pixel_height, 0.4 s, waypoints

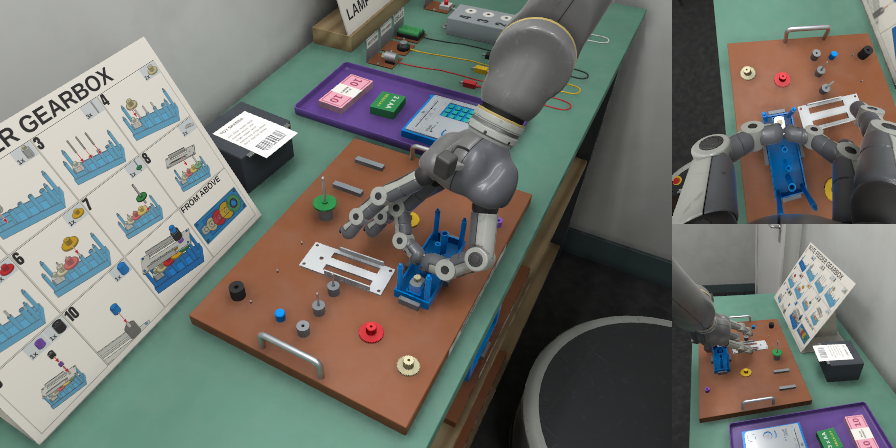R 80 557 493, -45 81 -38, -72 -7 69, 0, tips 0 -13 157, 30 95 176, 0 9 160, -30 95 176. Camera 624, -3 70 71, 100 5 0

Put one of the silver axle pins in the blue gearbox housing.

R419265062500500500501t500503498i500500500m500496497r500500500
